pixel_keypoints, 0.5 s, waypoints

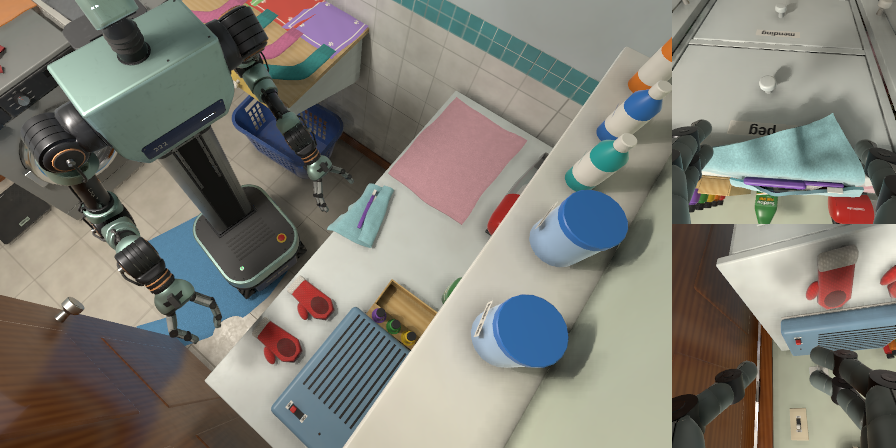R -321 257 940, 50 78 38, 76 -60 24, 45, tips 0 -32 145, 12 31 146, -12 30 146. L 4 -103 1311, 52 71 48, 65 -69 32, 125, tips 0 72 145, 12 -70 147, -12 -71 146. Base. Camera 2033, 0 -37 -93

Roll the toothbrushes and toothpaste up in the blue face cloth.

R337603500357669499382640501t500500500i500500500m500501500 L506404418530429443507469429t500500500i500501499m500500500 B500500500
